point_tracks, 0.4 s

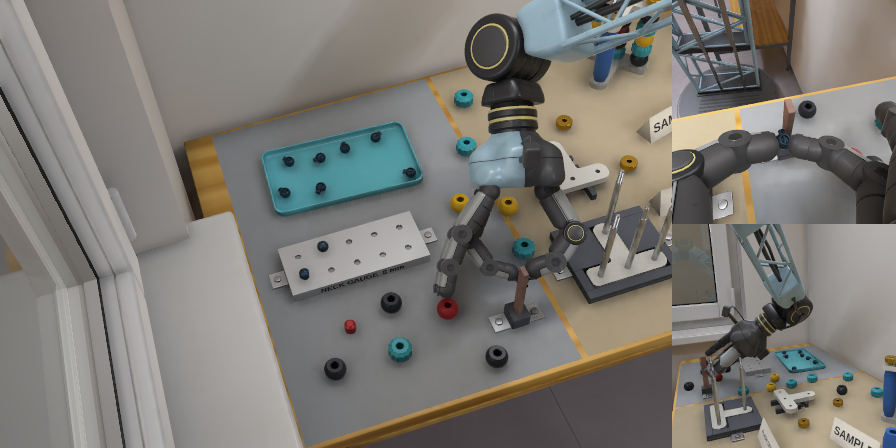R 226 64 1034, 5 100 -4, -100 5 6, 7, tips 0 -17 158, 30 94 177, 0 14 161, -30 95 176. Base. Camera 1715, -8 -62 -78
0: (515.1, 177.2, 1.040)
1: (532.1, 275.0, 1.034)
2: (509.5, 276.1, 1.035)
3: (0.000, -0.017, 0.158)
4: (0.030, 0.094, 0.177)
5: (0.000, 0.014, 0.161)
6: (-0.030, 0.095, 0.176)
base: (0.000, 0.000, 0.000)

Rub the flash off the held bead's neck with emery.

0: (516.3, 168.5, 1.031)
1: (530.3, 267.3, 1.025)
2: (513.6, 268.1, 1.026)
3: (0.000, -0.007, 0.152)
5: (0.000, -0.003, 0.151)
